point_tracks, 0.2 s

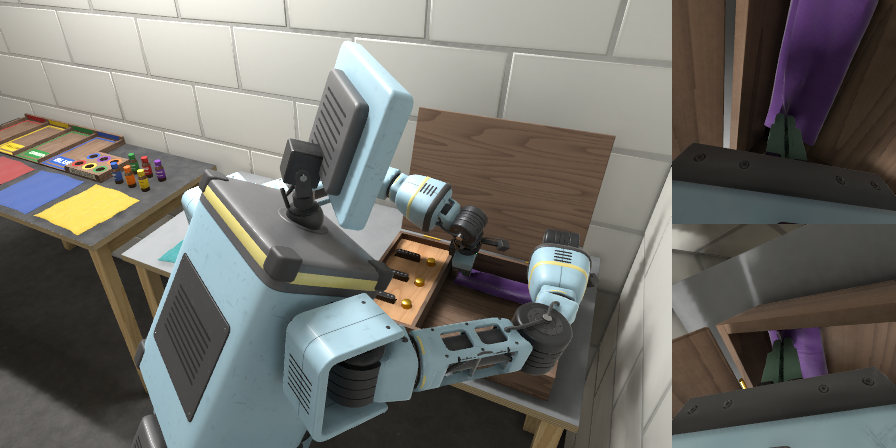R 537 172 1234, 19 59 78, -42 77 -48, 2. L 356 127 1314, 19 60 78, -42 77 -48, 2. Base. Camera 891, -3 -83 -56
0: (552.6, 265.7, 1.140)
1: (546.0, 286.7, 1.239)
2: (544.2, 294.0, 1.229)
10: (466.7, 244.7, 1.220)
11: (464.6, 272.9, 1.308)
12: (467.0, 266.2, 1.319)
base: (0.000, 0.000, 0.000)

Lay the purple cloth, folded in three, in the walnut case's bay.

0: (553.1, 265.4, 1.142)
1: (546.7, 283.8, 1.245)
2: (543.6, 295.9, 1.227)
10: (466.4, 244.0, 1.222)
11: (463.9, 274.7, 1.306)
12: (467.8, 263.6, 1.324)
